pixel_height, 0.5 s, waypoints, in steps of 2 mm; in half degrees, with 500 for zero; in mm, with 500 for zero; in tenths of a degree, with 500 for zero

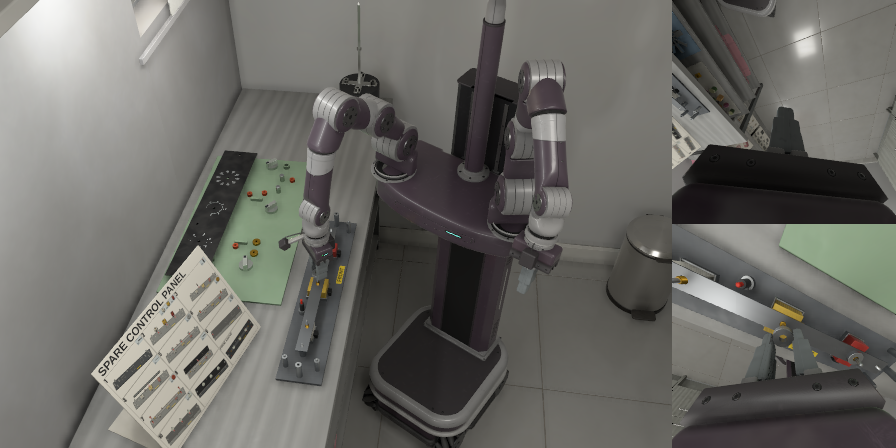R -92 1387 1261, 0 100 0, -45 0 89, 27. L 385 1166 1000, -14 98 -16, 78 0 -63, 0. Base. Camera 2309, -2 69 72, 100 3 0

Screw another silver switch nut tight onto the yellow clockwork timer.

R318273455500500500492 L523285571499500501500 B500500500
